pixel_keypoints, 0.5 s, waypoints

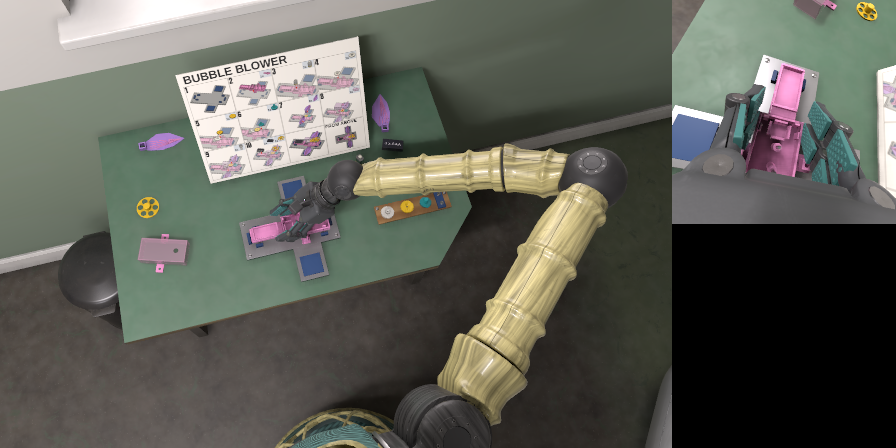R -122 0 1427, -64 41 65, -24 -91 34, 55. Base. Camera 2141, 0 -35 -94

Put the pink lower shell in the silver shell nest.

R479469509452520510446483508 B500500500
